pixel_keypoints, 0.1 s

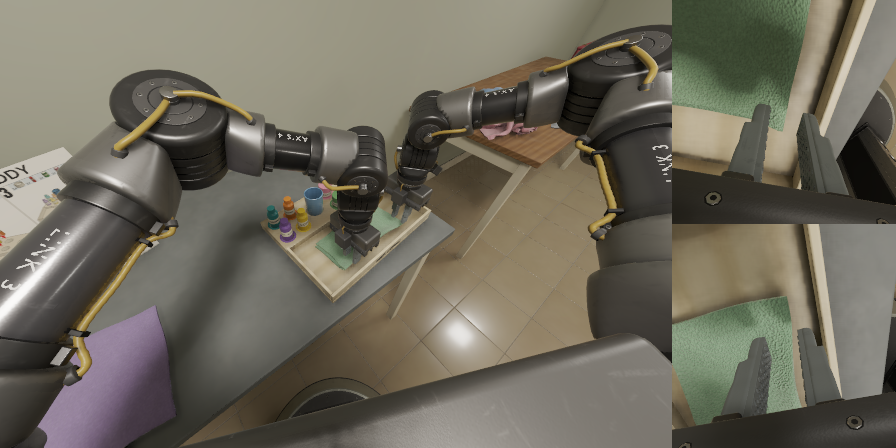R 185 -24 666, 1 66 75, 68 55 -49, 22. L 40 77 578, 0 66 75, 68 55 -48, 22. Base. Head -11 49. Camera 554, 0 -66 -75

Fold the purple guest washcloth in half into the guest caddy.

R573428479556473482569485481 L518487476521545478509529479
